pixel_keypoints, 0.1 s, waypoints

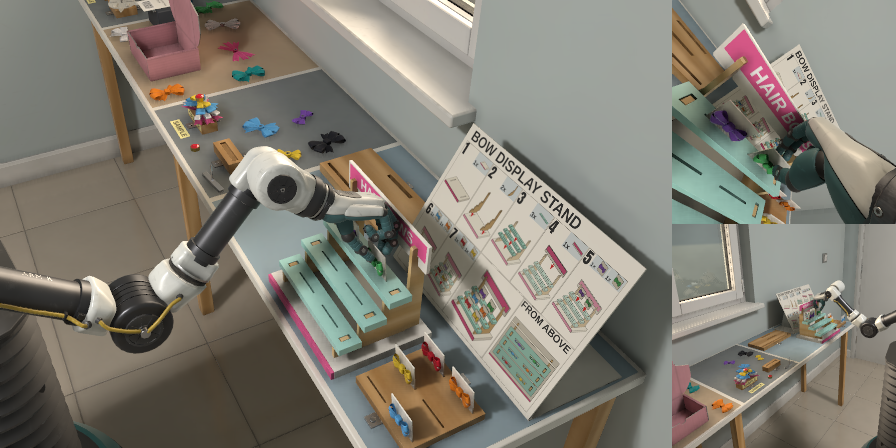R 65 42 1200, 36 82 44, 85 -49 21, 13, tips 15 33 125, 23 60 125, 6 61 125, -10 41 64, -22 40 58. Base. Camera 1735, 0 -77 -64

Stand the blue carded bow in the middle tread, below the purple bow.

R507429476524532476544516477t500500500i500500500m500500500r500499501l501500501 B500500500
